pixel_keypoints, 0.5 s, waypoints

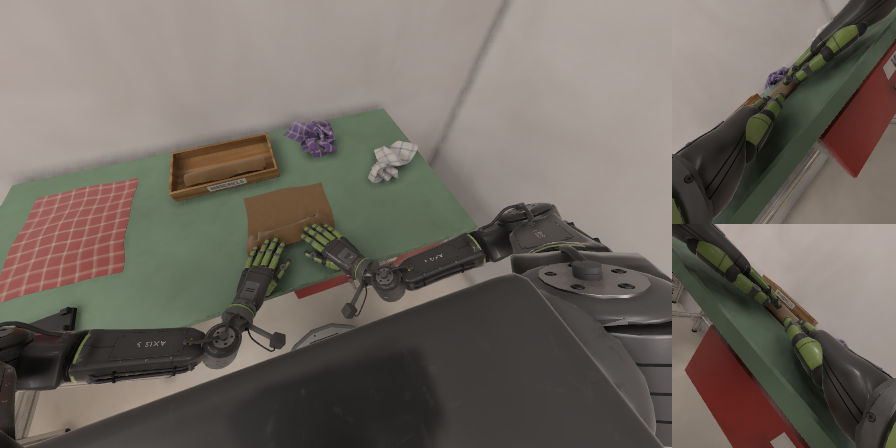R -30 102 661, -35 20 92, -66 -74 -9, 29, tips 56 104 74, 27 143 97, 4 153 103, -18 144 98, -40 123 85. L -171 150 631, 8 8 99, -17 98 -6, 30, tips 55 -104 75, 27 -144 97, 4 -153 102, -18 -145 98, -40 -123 85. Base. Head -18 58. Camera 1428, 0 -53 -85

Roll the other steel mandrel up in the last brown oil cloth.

R502537518492551515481534515t500500501i500500500m500500500r500501500l500500500 L419579521436584516439554517t500500500i500500500m500500500r499500499l500500500 B500500500 E500500
